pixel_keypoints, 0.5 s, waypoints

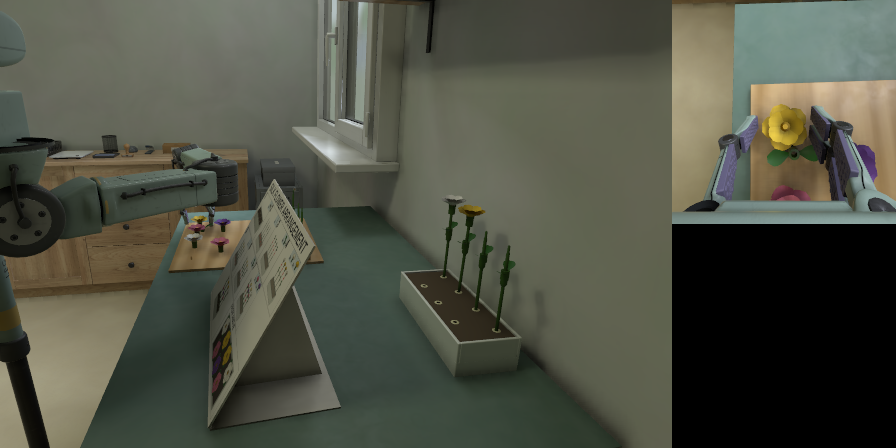R -444 -16 1405, -10 70 71, 99 -3 17, 66. Base. Camera 465, 2 -95 -31

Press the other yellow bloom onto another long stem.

R358450500355492503371491498 B500500500
